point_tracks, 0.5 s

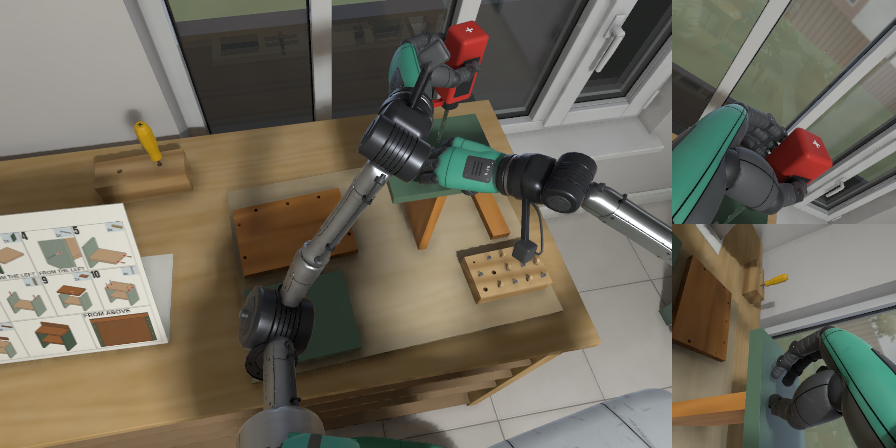R 171 -78 776, -15 -7 99, -96 -24 -17, 15, tips 14 32 124, 24 62 125, 6 62 125, -10 40 66, -21 39 59. L 167 -230 637, 81 -32 49, 55 72 -42, 38, tips 18 -20 125, 22 -72 126, 4 -73 125, -14 -74 122, -27 -69 109. Base. Camera 880, 1 -50 -87
0: (467.0, 174.4, 0.658)
1: (445.6, 179.4, 0.779)
2: (426.4, 174.1, 0.773)
3: (0.014, 0.032, 0.124)
4: (0.024, 0.062, 0.125)
5: (0.006, 0.062, 0.125)
6: (-0.010, 0.040, 0.066)
7: (-0.021, 0.039, 0.059)
10: (390.9, 70.5, 0.578)
11: (469.8, 68.8, 0.624)
12: (442.2, 44.9, 0.649)
13: (0.018, -0.020, 0.125)
14: (0.022, -0.072, 0.126)
15: (0.004, -0.073, 0.125)
16: (-0.014, -0.074, 0.122)
17: (-0.027, -0.069, 0.109)
base: (0.000, 0.000, 0.000)

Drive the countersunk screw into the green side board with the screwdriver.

0: (465.5, 176.2, 0.667)
1: (446.9, 182.5, 0.789)
2: (423.2, 175.9, 0.782)
3: (0.022, 0.023, 0.126)
5: (0.006, 0.062, 0.126)
10: (389.2, 77.0, 0.588)
11: (462.8, 71.2, 0.639)
12: (443.1, 52.4, 0.655)
13: (0.019, -0.036, 0.122)
14: (0.021, -0.064, 0.123)
15: (0.004, -0.069, 0.124)
16: (-0.013, -0.072, 0.122)
